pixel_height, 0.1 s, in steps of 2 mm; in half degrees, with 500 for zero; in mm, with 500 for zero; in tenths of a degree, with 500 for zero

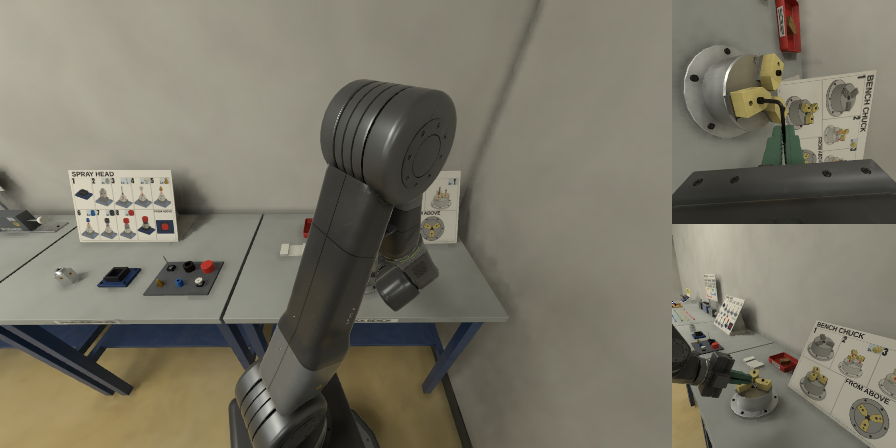R 137 547 515, 2 48 87, 1 -87 48, 4. Base. Camera 1543, 0 62 78, 100 0 0

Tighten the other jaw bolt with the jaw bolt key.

R379257498500494500496 B500500500
